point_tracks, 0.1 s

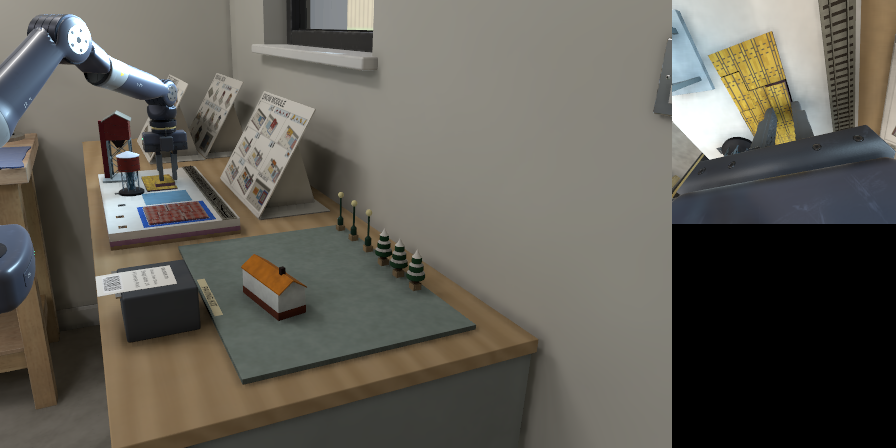R -462 -132 1549, -1 95 32, 91 -13 38, 24. Base. Camera 452, 1 -94 -33
0: (163.0, 131.2, 1.510)
1: (158.8, 175.6, 1.540)
2: (175.3, 174.1, 1.557)
base: (0.000, 0.000, 0.000)

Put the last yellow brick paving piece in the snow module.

0: (163.2, 132.5, 1.511)
1: (160.2, 176.7, 1.543)
2: (174.2, 175.4, 1.557)
